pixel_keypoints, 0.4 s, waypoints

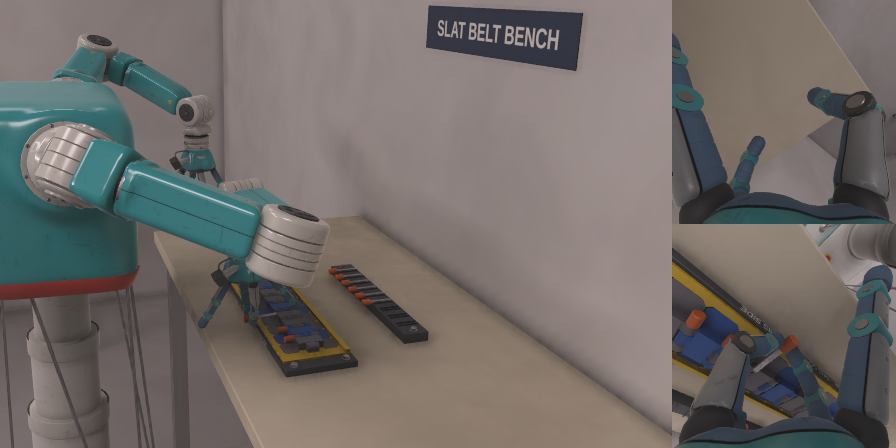R -149 162 1347, 4 95 31, -36 -28 89, 7, tips 0 -9 123, 86 0 117, 0 11 123, -86 0 117. L -330 -58 1836, -2 96 29, -93 8 -35, 62, tips 0 37 123, 97 0 108, 0 -38 123, -96 0 108. Base. Camera 586, 3 -96 -29

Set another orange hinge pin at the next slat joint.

R412551505418649506415643502t500509495i501500499m500486493r499500499 Lt500500500i500500500m500500500r500500500 B500500500
